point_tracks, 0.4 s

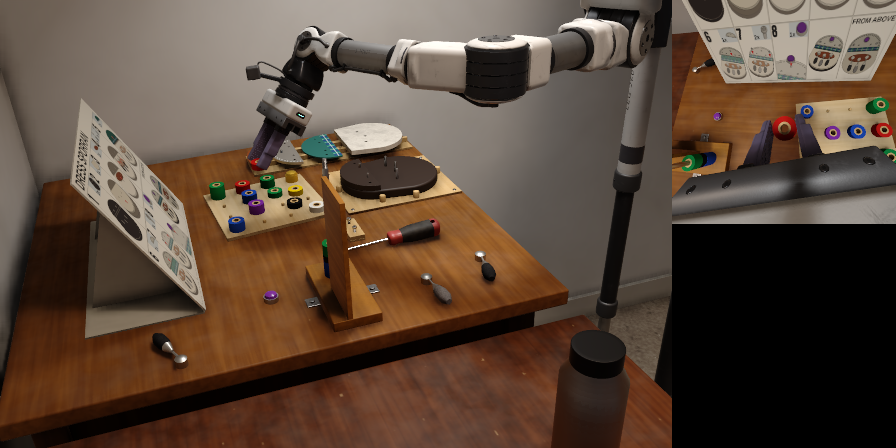R -141 -120 1287, -48 87 13, -49 -39 78, 31. Base. Camera 659, -7 -88 -48
0: (289.1, 99.5, 1.270)
1: (264.3, 162.2, 1.267)
2: (253.0, 153.4, 1.307)
base: (0.000, 0.000, 0.000)

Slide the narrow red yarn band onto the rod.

0: (310.0, 81.2, 1.189)
1: (286.9, 148.9, 1.182)
2: (272.2, 141.2, 1.217)
